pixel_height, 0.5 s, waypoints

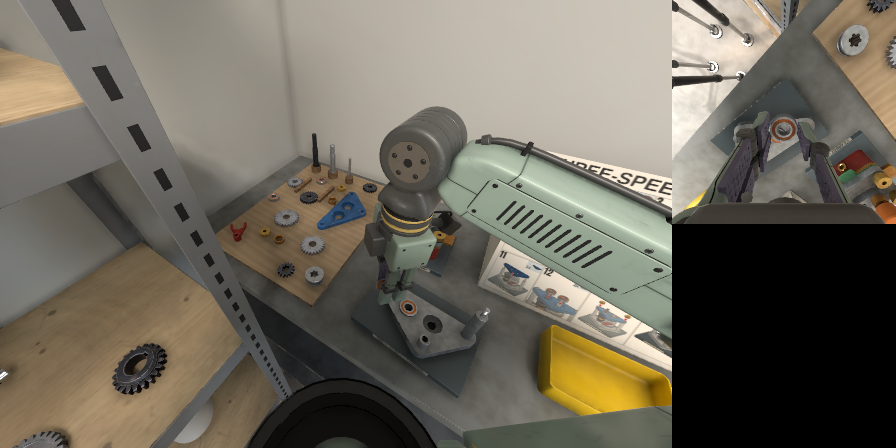R 88 367 237, -1 100 0, -22 0 98, 33. Base. Head 3 44. Camera 492, 0 69 72, 100 0 0

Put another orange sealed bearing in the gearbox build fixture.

R438308089500505499492 B500500500
